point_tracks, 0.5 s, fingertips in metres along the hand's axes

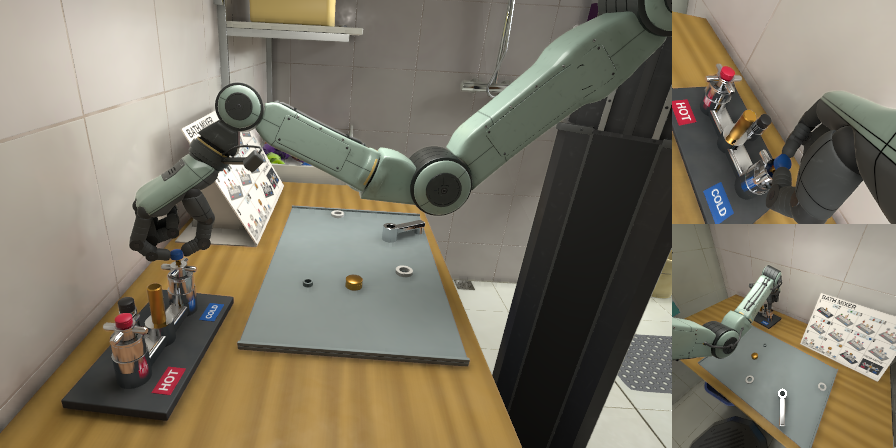R -261 54 674, -5 91 41, -88 15 -44, 6, tips 22 37 128, 24 72 130, 8 53 79, -13 51 70. Base. Camera 456, 5 -91 -41
0: (165.7, 186.6, 0.625)
1: (182.7, 255.0, 0.680)
2: (165.6, 258.0, 0.669)
3 thumb: (0.022, 0.037, 0.128)
4 index: (0.024, 0.072, 0.130)
5 middle: (0.008, 0.053, 0.079)
6 ring: (-0.013, 0.051, 0.070)
base: (0.000, 0.000, 0.000)

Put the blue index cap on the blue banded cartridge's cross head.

0: (166.9, 191.5, 0.628)
1: (183.1, 259.3, 0.684)
2: (167.5, 262.1, 0.673)
3 thumb: (0.022, 0.038, 0.128)
4 index: (0.024, 0.069, 0.129)
6 ring: (-0.013, 0.051, 0.071)
